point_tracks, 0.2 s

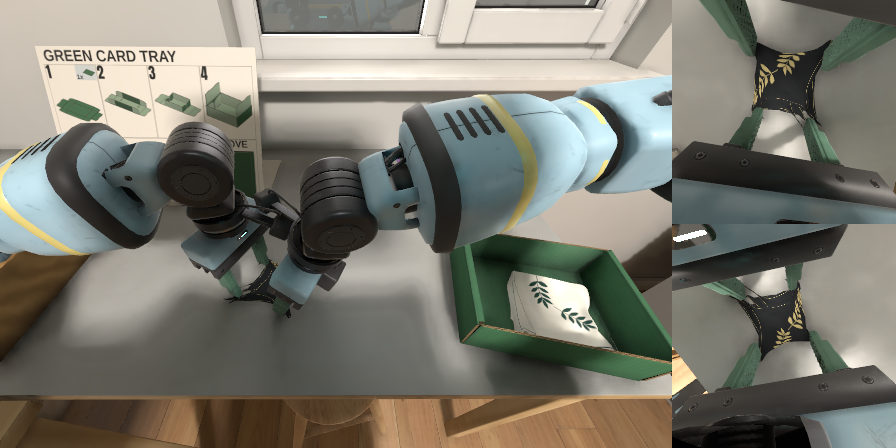R -66 99 403, -32 56 77, 41 -65 64, 68. L -145 81 423, 1 70 72, -46 64 -62, 58. Base. Head 0 46. Camera 1153, 0 -70 -71
0: (312.2, 249.6, 0.311)
1: (277.5, 309.8, 0.374)
2: (306.6, 264.6, 0.431)
10: (224.8, 221.2, 0.338)
11: (231.1, 290.7, 0.399)
12: (262.6, 255.3, 0.447)
base: (0.000, 0.000, 0.000)
head: (-0.001, 0.799)

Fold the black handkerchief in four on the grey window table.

0: (315.7, 256.8, 0.324)
1: (283.4, 318.6, 0.383)
2: (308.0, 271.2, 0.444)
10: (227.9, 228.4, 0.350)
11: (231.8, 295.6, 0.410)
12: (262.7, 260.9, 0.459)
